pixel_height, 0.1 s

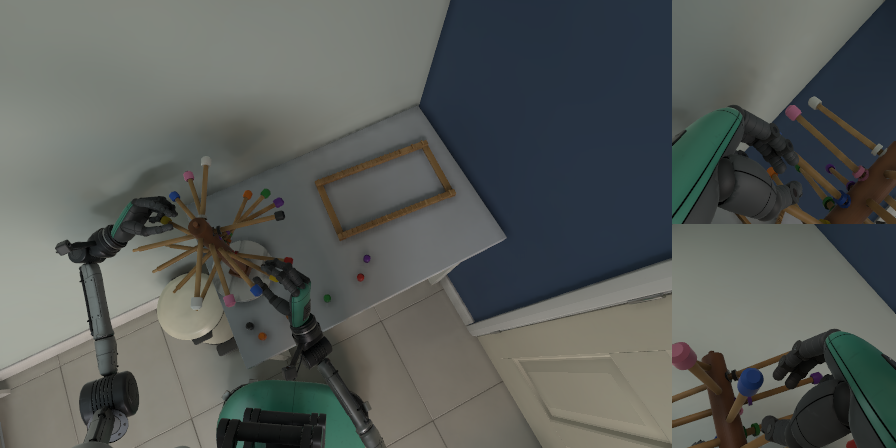R -162 823 183, -78 -19 60, 51 -74 43, 36, tips 15 22 125, 24 72 125, 6 72 125, -9 40 64, -22 39 60. L -382 819 307, 98 -8 -19, -15 33 -93, 14, tips 15 -32 125, 24 -61 126, 6 -61 125, -10 -41 63, -22 -39 60. Base. Camera 1079, -1 94 34, 100 1 0

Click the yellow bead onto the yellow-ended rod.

R263274256500498502500t500500500i500500500m500500500r499499507l500500500 L169220259499501498499t500500500i500500500m500500500r500502508l500500500 B500500500
